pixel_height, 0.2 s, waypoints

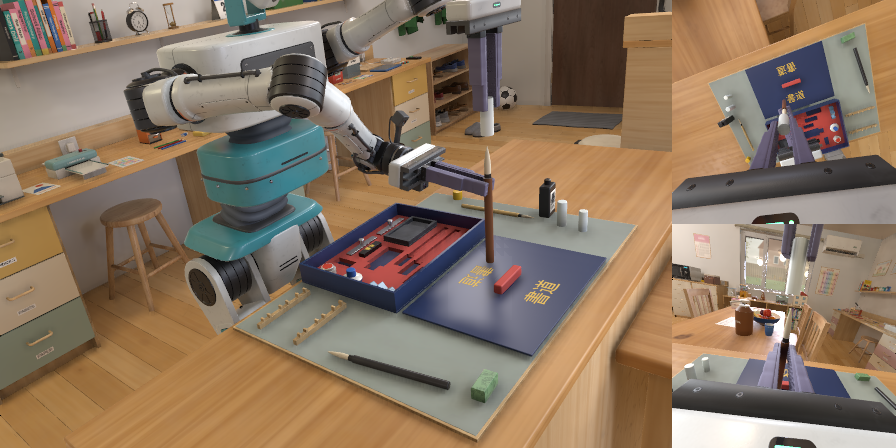R 215 383 947, 75 15 -65, -65 0 -76, 14. L 223 231 942, 0 100 0, -78 0 -62, 21. Base. Camera 554, -6 41 91, 99 14 0

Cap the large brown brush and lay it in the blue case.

R483187168500500500486 L486107314500500500479 B500500500
